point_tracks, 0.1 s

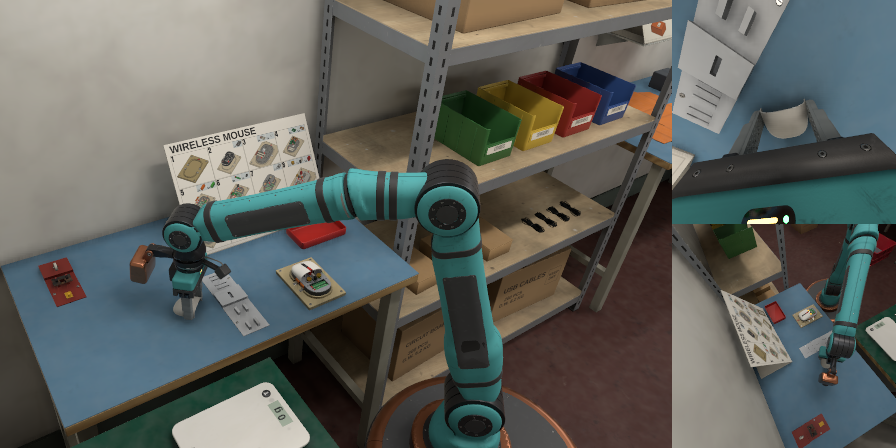R -335 188 1422, -8 81 59, -12 58 -81, 59. Camera 1829, 8 -81 -58
0: (188.9, 264.1, 1.351)
1: (197.3, 292.0, 1.454)
2: (186.8, 315.1, 1.390)

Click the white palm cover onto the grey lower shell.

0: (195.0, 249.5, 1.334)
1: (200.8, 279.5, 1.434)
2: (195.1, 300.7, 1.375)
